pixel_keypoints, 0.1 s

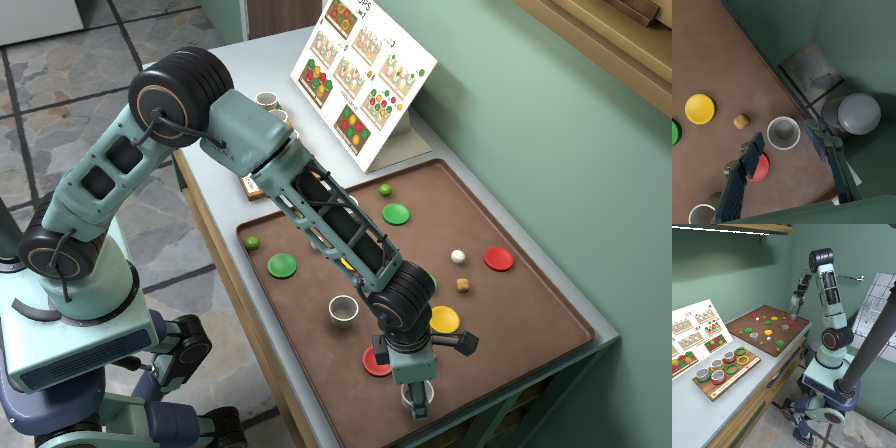R 131 267 910, 18 64 75, 8 75 -65, 71. Base. Camera 918, 4 -65 -76

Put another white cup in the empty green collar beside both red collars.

R573693503575715494581772512
